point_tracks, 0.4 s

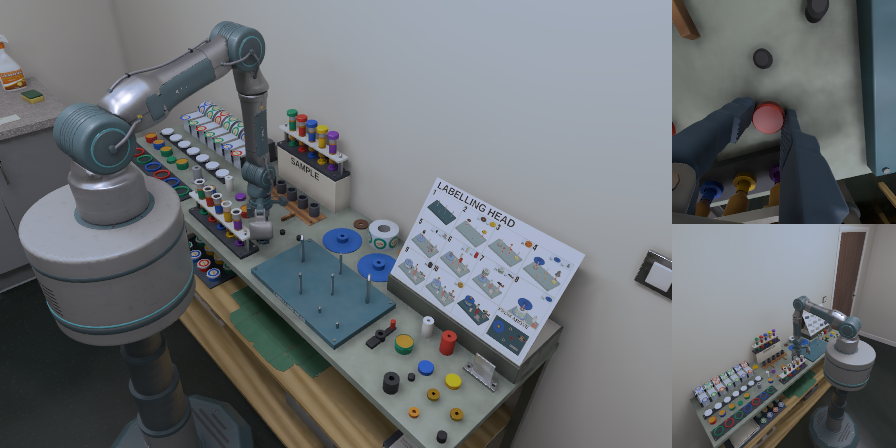R -232 49 1641, -2 80 60, 11 60 -79, 38. Base. Camera 1902, 2 -80 -60
0: (260.5, 207.9, 1.569)
1: (263.0, 232.8, 1.664)
2: (263.0, 244.0, 1.618)
base: (0.000, 0.000, 0.000)

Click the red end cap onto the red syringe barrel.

0: (257.4, 185.5, 1.522)
1: (260.6, 212.7, 1.616)
2: (259.5, 223.2, 1.572)
